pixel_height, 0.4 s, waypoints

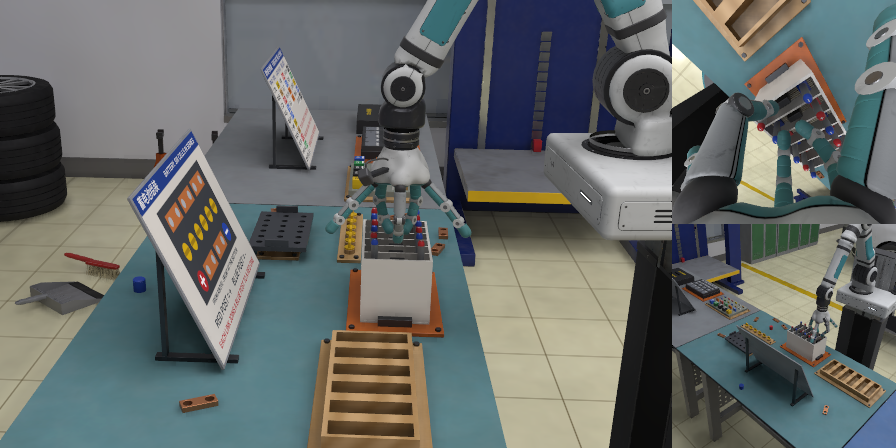R 112 508 1363, 0 100 0, 4 0 100, 31, tips 0 -24 146, 112 -37 129, 13 19 146, -14 19 147, -112 -37 130. Base. Camera 684, 0 34 94, 100 -1 0

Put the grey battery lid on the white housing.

R384209197500521500523t500488500i500500500m508511500r493510500l500500500 B500500500
